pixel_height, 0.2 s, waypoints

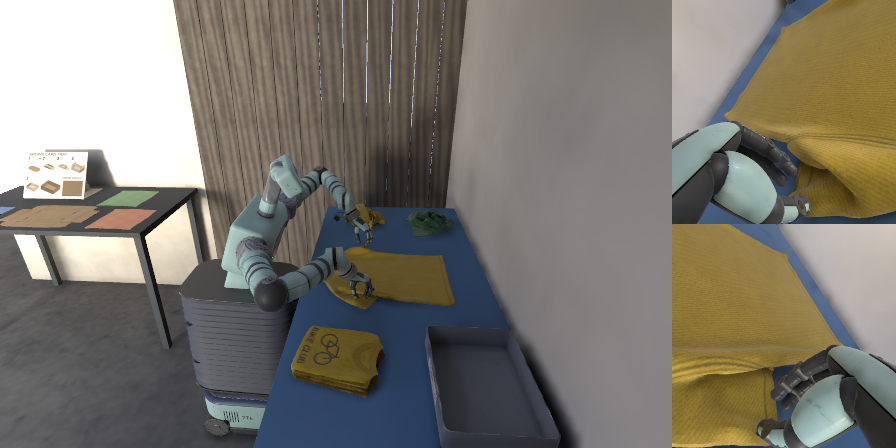R 72 807 1135, 0 100 0, 95 0 32, 20, tips 13 23 105, 18 56 106, 4 56 105. L 104 807 1544, 0 100 0, -85 0 52, 20, tips 12 -23 104, 17 -55 105, 3 -56 105. Base. Camera 848, -1 42 91, 100 2 0

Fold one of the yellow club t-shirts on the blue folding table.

R360298026500500500499t500500499i500499499m500500500 L362244026500500500501t501501500i501499500m500500500 B500500500
